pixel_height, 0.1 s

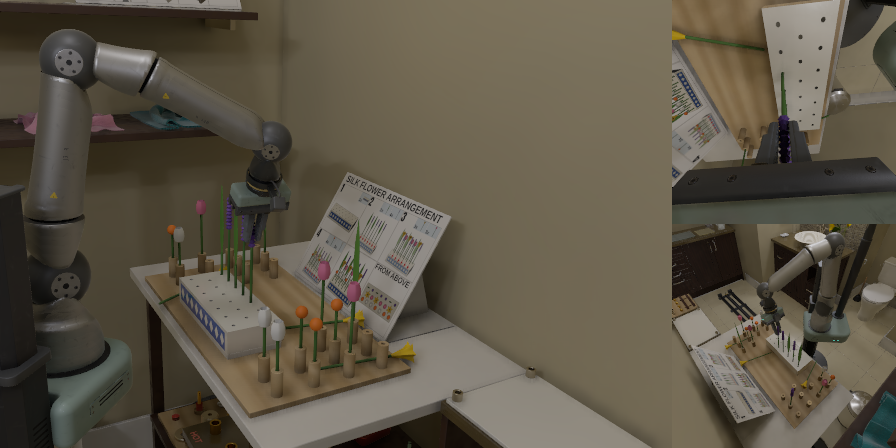R -151 447 1285, -19 93 32, -86 0 -50, 13. Camera 670, 1 31 95, 100 -4 0

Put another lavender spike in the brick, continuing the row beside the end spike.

R251234222500500500515
